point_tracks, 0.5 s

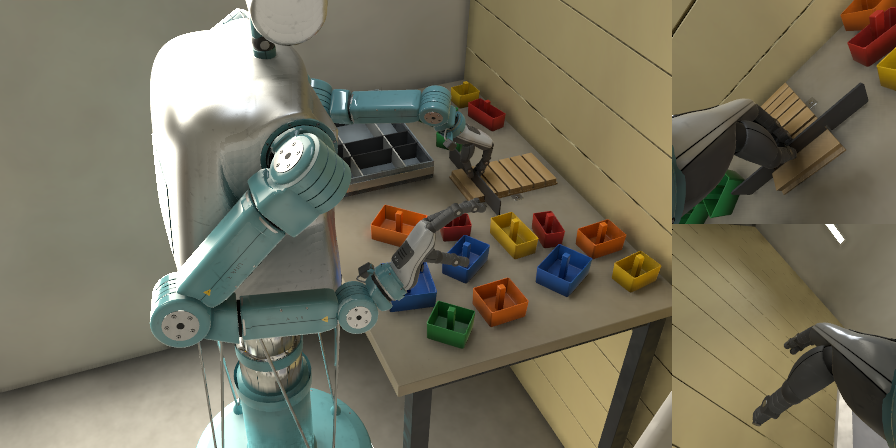R 218 17 1273, 95 -14 29, 7 -80 -60, 96, tips 15 -12 123, 21 106 124, 4 106 125. L 328 -123 1836, 3 78 62, -95 23 -23, 0, tips 15 -39 124, 21 -53 126, 4 -53 125. Base. Camera 1107, -3 -78 -62
0: (400.3, 244.0, 1.238)
1: (461.7, 260.5, 1.307)
2: (473.7, 204.6, 1.238)
3: (0.015, -0.012, 0.123)
4: (0.021, 0.106, 0.124)
5: (0.004, 0.106, 0.125)
10: (477.4, 128.0, 1.761)
11: (469.5, 172.3, 1.834)
12: (477.1, 170.5, 1.839)
13: (0.015, -0.039, 0.124)
14: (0.021, -0.053, 0.126)
15: (0.004, -0.053, 0.125)
base: (0.000, 0.000, 0.000)

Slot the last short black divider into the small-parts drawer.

0: (400.4, 244.1, 1.237)
1: (461.8, 260.6, 1.307)
2: (473.8, 204.7, 1.238)
10: (473.3, 99.1, 1.727)
11: (465.2, 145.2, 1.800)
12: (472.6, 143.2, 1.805)
13: (0.016, -0.047, 0.121)
14: (0.020, -0.047, 0.123)
15: (0.004, -0.051, 0.124)
